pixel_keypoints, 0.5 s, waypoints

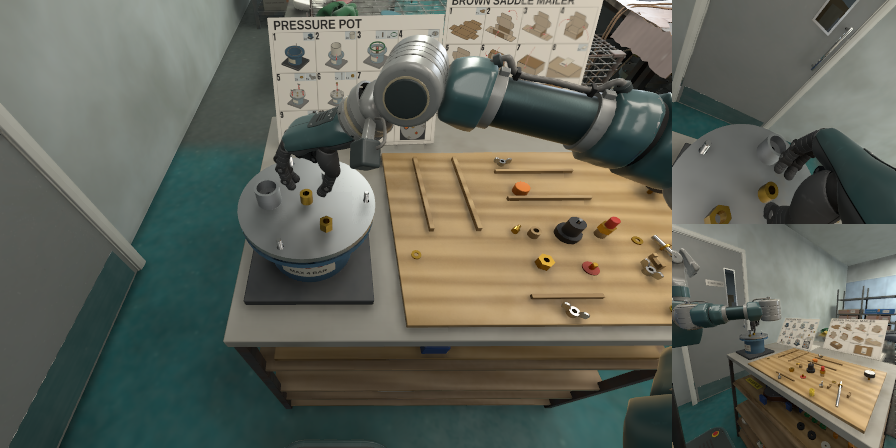R -46 -63 488, -12 56 82, -94 -32 9, 33, tips 16 22 125, 23 69 126, 6 70 126, -10 40 66, -21 39 60. Base. Head 0 52. Camera 539, 0 -62 -79

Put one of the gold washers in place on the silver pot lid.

R473331477484438482456423481t499503499i500501500m500499499r500500499l500500500 B500500500
